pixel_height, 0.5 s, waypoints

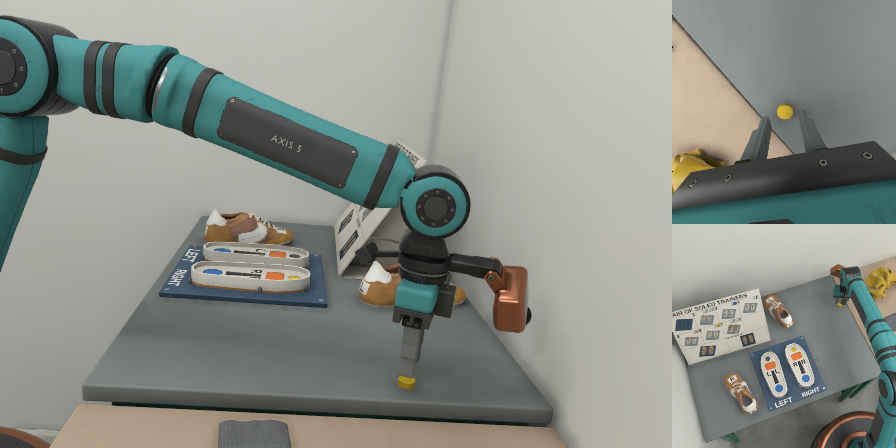R 138 353 683, 0 100 0, 31 0 95, 37. Camera 394, 2 24 97, 99 -10 0

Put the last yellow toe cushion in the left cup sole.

R407373018500500500500
